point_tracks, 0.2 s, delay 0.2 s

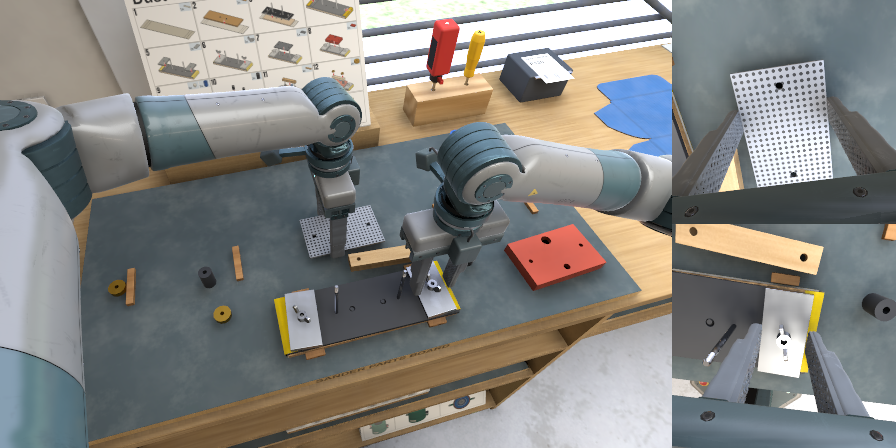R 155 92 648, 0 61 79, 97 -20 16, 46. L -10 10 740, 0 61 79, -26 -77 59, 87. Base. Camera 632, 0 -61 -79
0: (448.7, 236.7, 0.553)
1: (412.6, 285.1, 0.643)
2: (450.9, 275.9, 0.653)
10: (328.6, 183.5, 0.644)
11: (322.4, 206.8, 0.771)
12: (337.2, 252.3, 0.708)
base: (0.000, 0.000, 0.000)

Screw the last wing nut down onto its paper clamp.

0: (449.1, 236.6, 0.553)
1: (425.6, 297.1, 0.630)
2: (437.9, 264.4, 0.666)
10: (328.6, 183.5, 0.644)
11: (323.0, 209.1, 0.768)
12: (336.3, 249.8, 0.712)
